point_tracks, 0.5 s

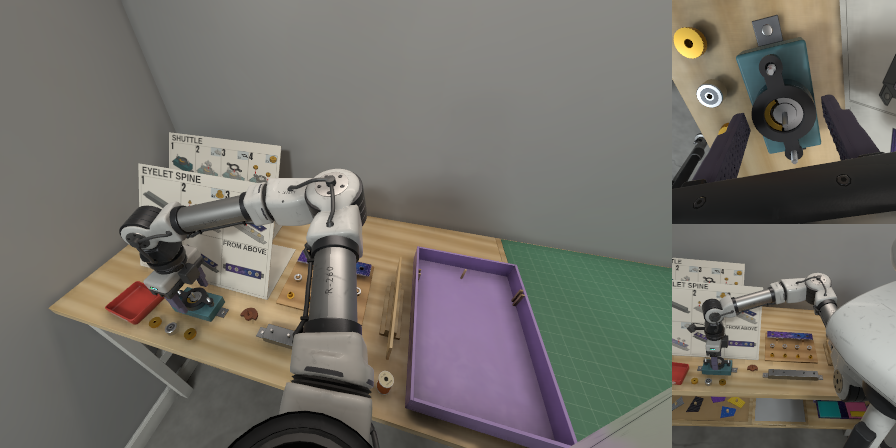R -353 174 618, 0 75 66, 26 -64 72, 66. Base. Camera 591, 0 -76 -65
0: (170.6, 262.2, 0.539)
1: (179.3, 309.2, 0.587)
2: (202.9, 279.8, 0.649)
base: (0.000, 0.000, 0.000)

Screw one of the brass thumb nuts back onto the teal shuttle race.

0: (155.7, 246.3, 0.491)
1: (179.4, 292.3, 0.551)
2: (181.0, 273.8, 0.588)
